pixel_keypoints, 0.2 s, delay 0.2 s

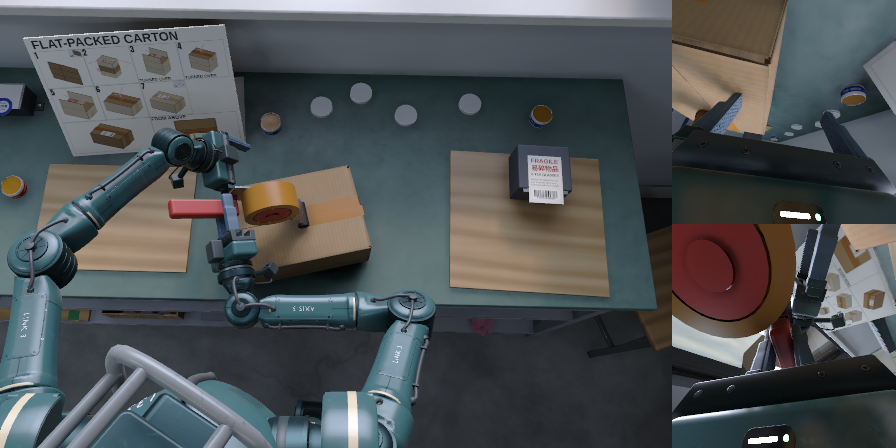R -213 -39 1071, -22 -93 28, -54 36 76, 22. L -191 -114 1228, 56 15 82, -20 -93 31, 110. Base. Camera 1265, 0 -30 -95

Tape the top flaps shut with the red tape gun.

R376571528367481536366488522 L373403504408380504418465504 B500500500
